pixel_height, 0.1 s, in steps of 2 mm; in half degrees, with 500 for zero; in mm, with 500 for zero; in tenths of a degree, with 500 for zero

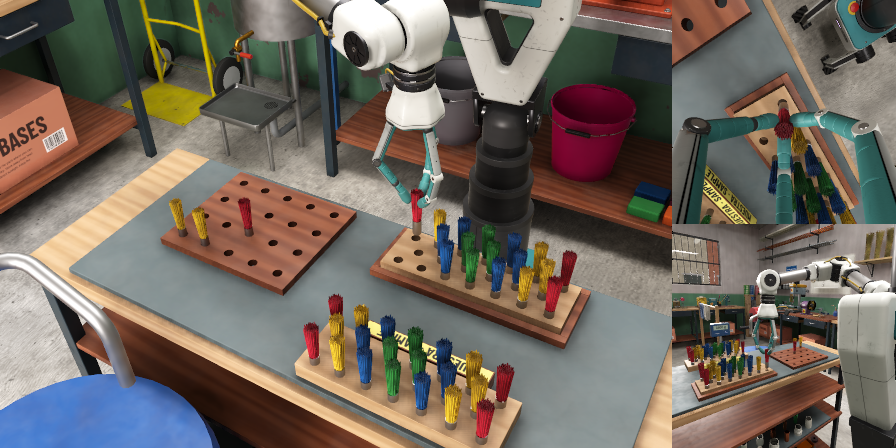R 89 685 899, 3 100 0, 100 -3 -4, 13, tips 0 -13 198, 11 7 199, -11 7 199. Base. Camera 1659, -4 63 77, 100 6 0

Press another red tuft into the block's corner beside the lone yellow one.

R415199484500500501499t500520493i475484489m526486488 B500500500
